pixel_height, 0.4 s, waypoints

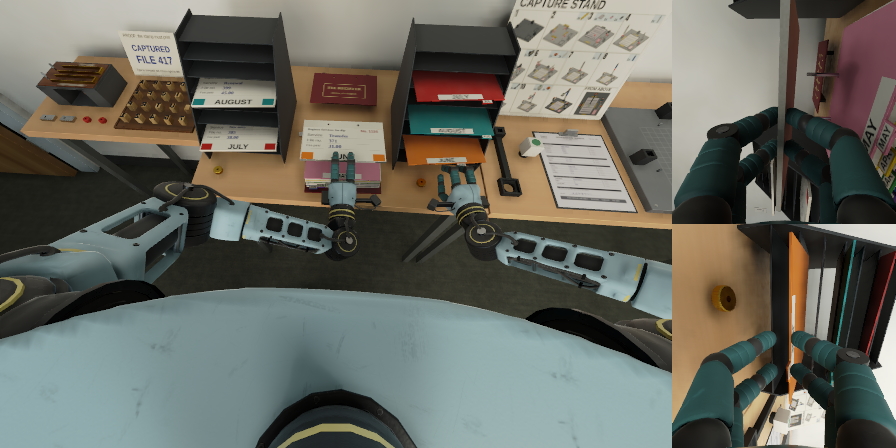R 306 536 375, -3 28 96, -1 -96 28, 13, tips 19 -15 131, 19 14 131, -19 14 131, -19 -15 131. L 17 487 385, 3 -8 100, 0 100 8, 0, tips 18 7 130, 19 -9 131, -19 -10 131, -19 6 130. Base. Head 4 67. Camera 615, 0 92 39, 100 0 0

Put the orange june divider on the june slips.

R449173079500500500501t500499500i500500500m500500500r500500500 L343163108503499497500t500488495i500528482m500529481r500479488
